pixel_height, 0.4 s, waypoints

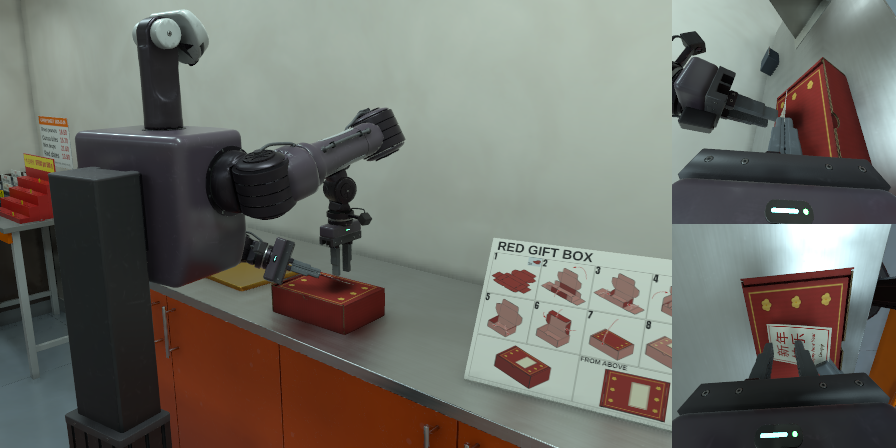R 3 498 1562, 0 100 0, -66 0 -75, 30. L -63 501 1540, 94 32 -10, -33 87 -38, 0. Base. Camera 620, -1 24 97, 100 2 0

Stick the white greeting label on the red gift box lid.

R338278092500500500500 L312282096 B500500500
